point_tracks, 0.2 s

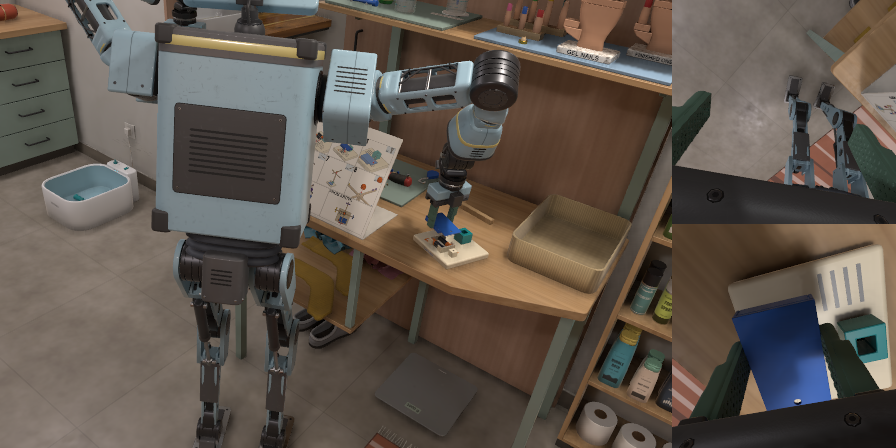R 290 -9 1608, -11 80 60, 89 -19 42, 54. L -441 -474 1719, -8 85 53, 99 12 -4, 110. Base. Camera 900, 8 -85 -53
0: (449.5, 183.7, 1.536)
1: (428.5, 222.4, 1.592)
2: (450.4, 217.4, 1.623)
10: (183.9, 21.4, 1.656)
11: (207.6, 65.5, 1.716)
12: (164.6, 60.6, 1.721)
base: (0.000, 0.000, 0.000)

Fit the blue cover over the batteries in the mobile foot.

0: (451.7, 189.3, 1.527)
1: (433.7, 230.0, 1.576)
2: (453.6, 224.9, 1.606)
10: (184.0, 21.4, 1.656)
11: (207.8, 65.5, 1.716)
12: (164.7, 60.6, 1.721)
